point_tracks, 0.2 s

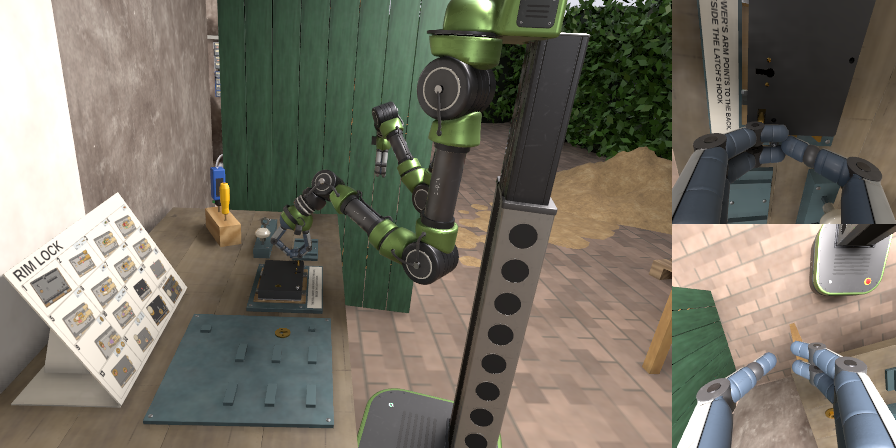R 173 -199 1703, -5 93 37, -19 35 -92, 16, tips 0 -17 146, 12 16 147, -12 16 146. L -131 91 1274, -19 91 36, -98 -15 -12, 0, tips 0 6 128, 12 -5 130, -12 -5 130. Base. Camera 616, 6 -93 -37
0: (383.1, 139.4, 1.659)
1: (380.7, 169.7, 1.719)
2: (379.8, 171.9, 1.687)
3: (0.000, -0.017, 0.146)
4: (0.012, 0.016, 0.147)
5: (-0.012, 0.016, 0.146)
10: (295.8, 216.3, 1.231)
11: (285.7, 254.5, 1.273)
12: (292.7, 255.5, 1.275)
13: (0.000, 0.006, 0.128)
14: (0.012, -0.005, 0.130)
15: (-0.012, -0.005, 0.130)
base: (0.000, 0.000, 0.000)

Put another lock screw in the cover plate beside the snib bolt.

0: (383.2, 139.4, 1.659)
1: (380.8, 169.7, 1.719)
2: (379.8, 171.9, 1.687)
5: (-0.012, 0.015, 0.146)
10: (295.6, 218.7, 1.223)
11: (285.5, 257.0, 1.265)
12: (292.5, 258.1, 1.267)
13: (0.000, 0.007, 0.128)
15: (-0.012, -0.006, 0.130)
